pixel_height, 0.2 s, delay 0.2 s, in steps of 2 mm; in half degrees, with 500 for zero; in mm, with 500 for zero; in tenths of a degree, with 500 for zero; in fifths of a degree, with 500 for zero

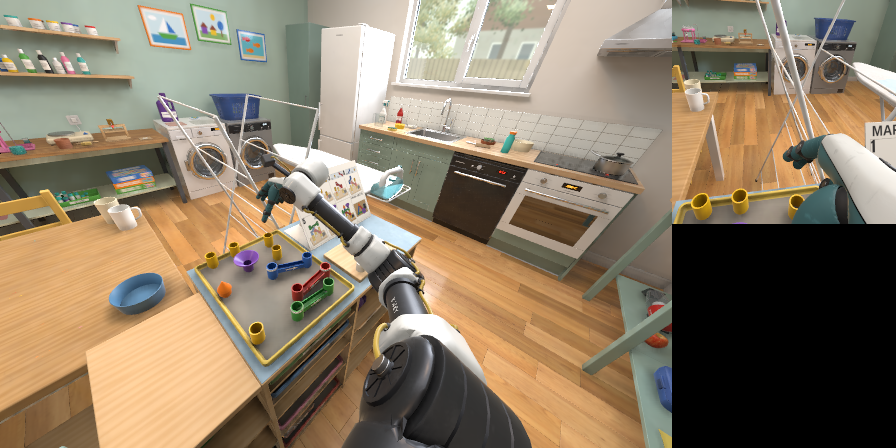R -204 352 600, -56 82 -11, -33 -10 94, 96, tips 15 -12 123, 23 106 124, 6 106 125, -10 40 67, -21 39 60. Base. Head -57 31. Camera 1419, 3 56 83, 100 -6 0

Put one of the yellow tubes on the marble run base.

R255217517490498500500t500500500i500500500m500500500r499501500l500500500 B500500500
